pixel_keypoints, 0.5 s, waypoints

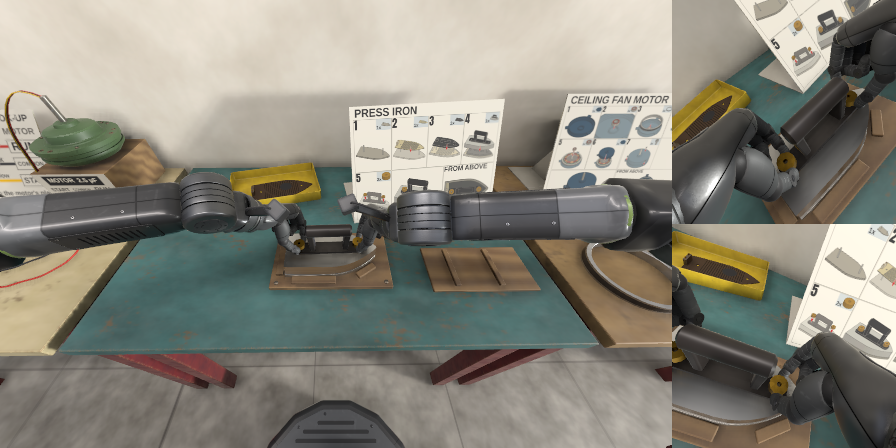R 54 40 518, -30 64 71, 6 -72 69, 9, tips 14 31 124, 16 64 125, 7 44 67, -10 40 59, -21 40 53. L -83 44 513, 27 74 62, -35 68 -65, 8, tips 16 -31 124, 15 -64 125, 7 -44 66, -10 -40 58, -21 -40 53. Base. Head 0 37. Camera 479, 0 -68 -73

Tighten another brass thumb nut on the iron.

R541481465517531502527517499t500499500i500501500m500500499r500501499l500500499 L444459522456534505468520502t499501500i500499500m500499499r500500500l500500500 B500500500
